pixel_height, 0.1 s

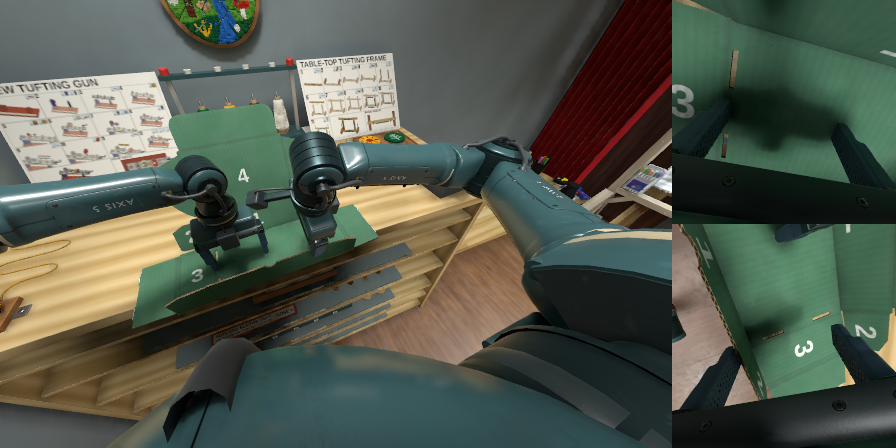R -57 342 321, -15 93 33, -37 -36 85, 90. L -218 413 308, -1 100 1, 90 0 44, 100. Base. Camera 428, 0 71 70, 100 0 0

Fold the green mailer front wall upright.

R313231091494499504460 L241259003499500499499 B500500500
